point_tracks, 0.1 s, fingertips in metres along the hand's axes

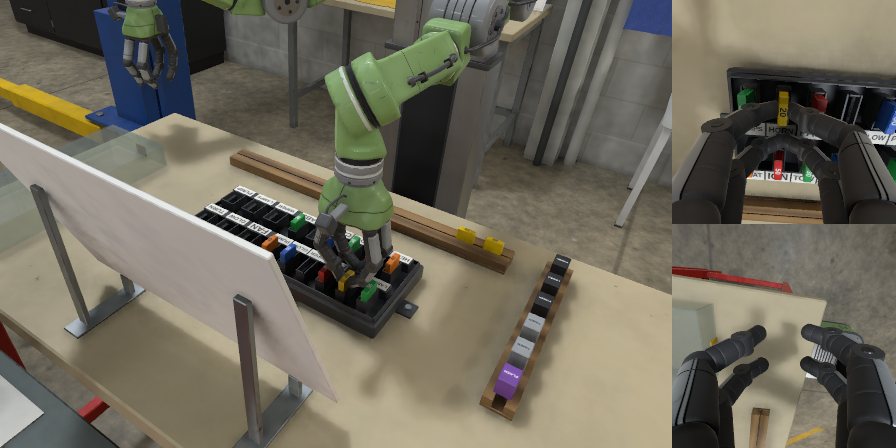R -398 -323 1108, -4 81 59, 39 -53 75, 32, tips 18 -24 146, 18 24 146, -18 24 146, -18 -24 146. L 23 65 709, -3 83 56, -86 -31 41, 1, tips 18 7 144, 18 -10 145, -18 -5 145, -18 4 145. Base. Camera 530, 4 -80 -59
0: (143.6, 18.9, 1.037)
1: (145.9, 79.9, 1.089)
2: (161.7, 72.3, 1.128)
3 thumb: (0.018, -0.024, 0.146)
4 index: (0.018, 0.024, 0.146)
5 middle: (-0.018, 0.024, 0.146)
6 ring: (-0.018, -0.024, 0.146)
10: (355.9, 195.5, 0.642)
11: (344.8, 266.5, 0.713)
12: (357.9, 271.7, 0.705)
13 thumb: (0.018, 0.007, 0.144)
14 index: (0.018, -0.010, 0.145)
15 middle: (-0.018, -0.005, 0.145)
16 ring: (-0.018, 0.004, 0.145)
base: (0.000, 0.000, 0.000)

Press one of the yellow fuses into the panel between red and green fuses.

0: (143.0, 19.5, 1.036)
1: (145.4, 80.5, 1.087)
2: (161.2, 72.8, 1.127)
4 index: (0.018, 0.025, 0.146)
5 middle: (-0.018, 0.025, 0.146)
6 ring: (-0.018, -0.025, 0.146)
10: (356.9, 200.3, 0.645)
11: (346.4, 269.2, 0.718)
12: (358.7, 274.2, 0.710)
13 thumb: (0.019, -0.003, 0.138)
14 index: (0.018, 0.006, 0.136)
15 middle: (-0.018, 0.010, 0.135)
16 ring: (-0.018, -0.012, 0.135)
